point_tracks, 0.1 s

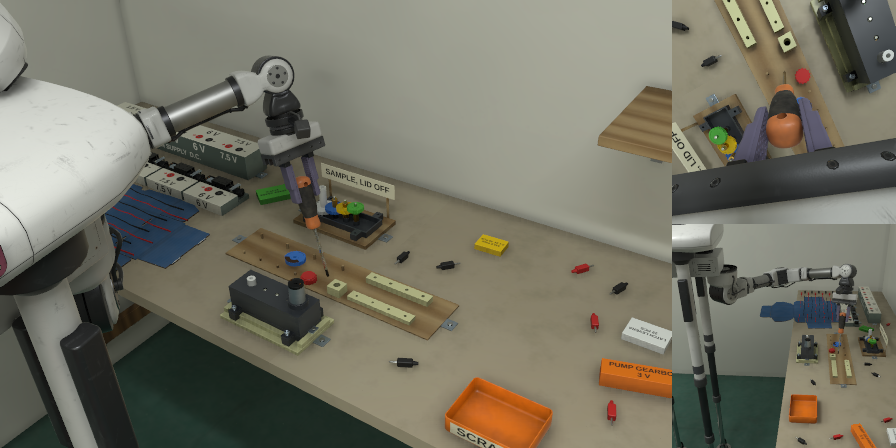R -57 -58 1417, 24 92 32, -78 38 -50, 32. Camera 892, -6 -84 -55
0: (287.0, 129.9, 1.379)
1: (315.3, 186.7, 1.430)
2: (292.9, 196.9, 1.404)

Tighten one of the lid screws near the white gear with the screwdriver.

0: (288.5, 122.2, 1.366)
1: (313.9, 180.6, 1.417)
2: (295.6, 188.9, 1.396)
